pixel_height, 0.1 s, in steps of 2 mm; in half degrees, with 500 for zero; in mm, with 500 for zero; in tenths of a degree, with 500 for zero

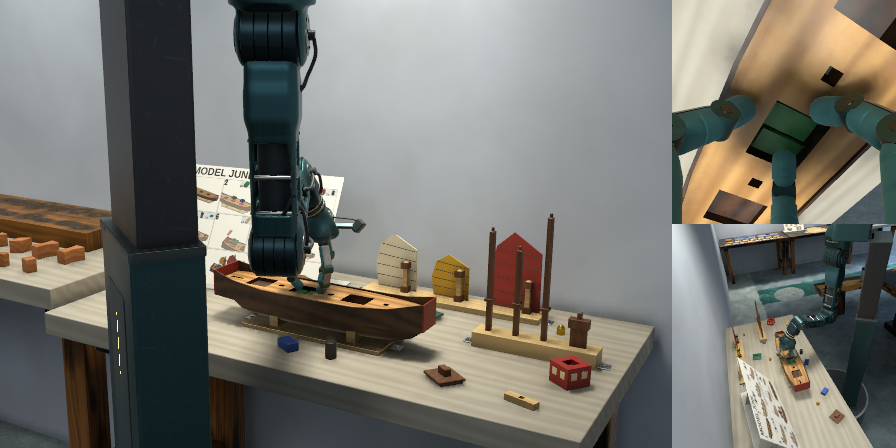R -43 537 1701, 0 100 1, -51 1 -86, 43, tips 0 -31 153, 25 15 152, -25 15 153. Base. Camera 1377, 0 24 97, 100 0 0

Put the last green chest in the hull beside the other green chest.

R313281421499502499512t500492500i510506501m494503500 B500500500
